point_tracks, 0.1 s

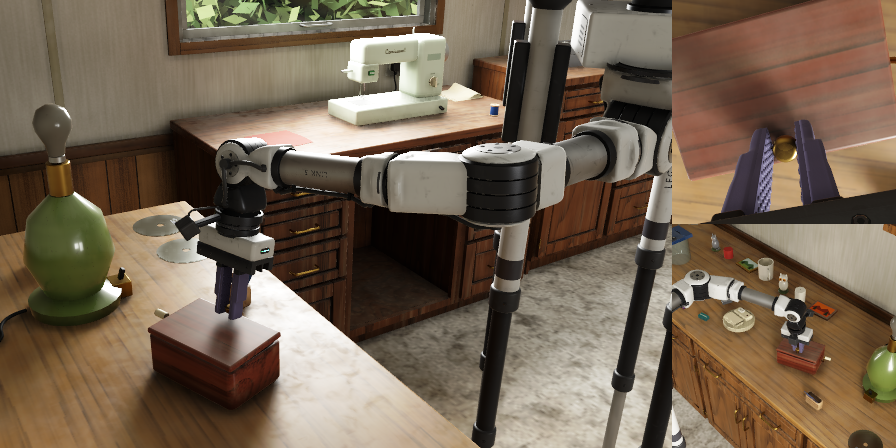R -161 125 1069, -14 96 26, -80 -26 54, 18. Camera 642, 2 -92 -39
0: (236.2, 230.2, 1.038)
1: (237.0, 310.7, 1.059)
2: (218.9, 302.5, 1.079)

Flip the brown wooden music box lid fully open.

0: (232.5, 221.5, 1.027)
1: (232.6, 302.6, 1.048)
2: (215.7, 295.1, 1.067)
